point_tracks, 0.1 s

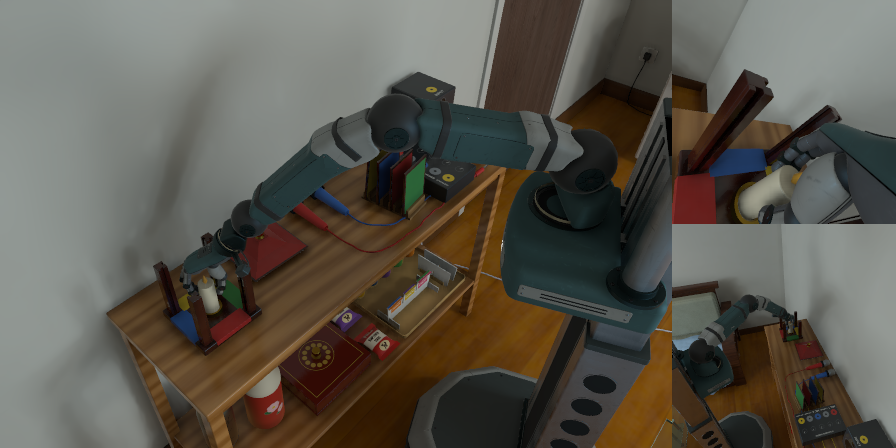R -288 146 1258, -1 73 69, -100 -3 1, 35, tips 14 21 124, 26 70 126, 8 71 125. Camera 1052, -1 -73 -68
0: (197.7, 251.5, 1.176)
1: (218.5, 289.0, 1.258)
2: (193.8, 288.3, 1.259)
3: (0.014, 0.021, 0.124)
4: (0.026, 0.070, 0.126)
5: (0.008, 0.071, 0.125)

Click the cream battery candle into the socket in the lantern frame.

0: (197.7, 251.6, 1.176)
1: (221.4, 289.1, 1.258)
2: (190.8, 288.3, 1.259)
3: (0.015, 0.016, 0.124)
4: (0.025, 0.079, 0.126)
5: (0.008, 0.079, 0.125)
